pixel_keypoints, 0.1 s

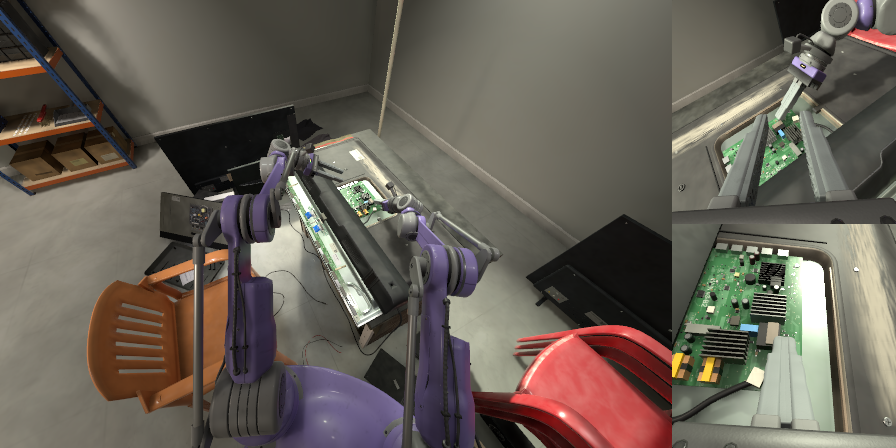R 185 -104 1059, -34 -16 92, 89 -36 27, 0. L 14 -187 894, 89 26 37, -5 88 -48, 32. Camera 846, 0 -60 -80

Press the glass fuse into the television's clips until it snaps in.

R554469503 L474410500
